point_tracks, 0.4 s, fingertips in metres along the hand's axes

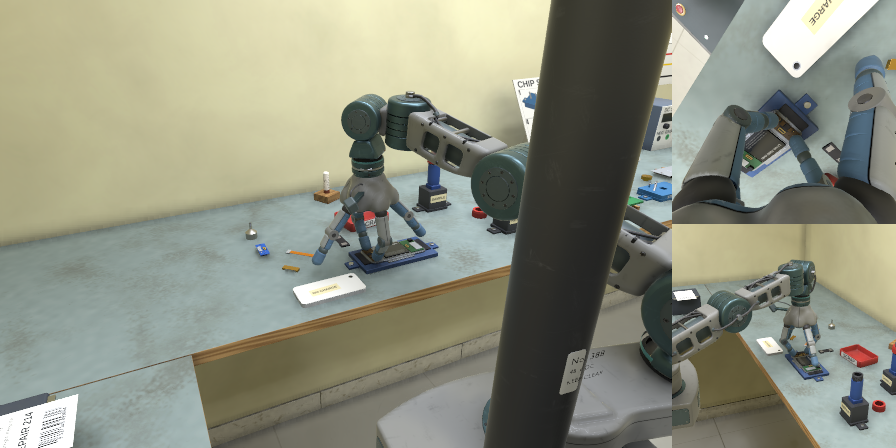R 70 47 920, 7 90 44, -39 -38 84, 28, tips 0 -23 157, 114 0 146, 0 24 157, -113 0 147. Base. Camera 465, -3 -91 -42
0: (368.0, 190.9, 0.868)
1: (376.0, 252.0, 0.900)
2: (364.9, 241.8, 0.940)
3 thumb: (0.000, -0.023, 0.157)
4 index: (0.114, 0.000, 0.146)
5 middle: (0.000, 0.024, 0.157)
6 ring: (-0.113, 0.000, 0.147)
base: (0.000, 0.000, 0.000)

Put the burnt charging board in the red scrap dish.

0: (367.9, 187.9, 0.865)
1: (374.2, 247.7, 0.904)
2: (366.6, 240.7, 0.931)
3 thumb: (0.000, -0.013, 0.152)
4 index: (0.103, 0.000, 0.153)
5 middle: (0.000, 0.007, 0.149)
6 ring: (-0.105, 0.000, 0.153)
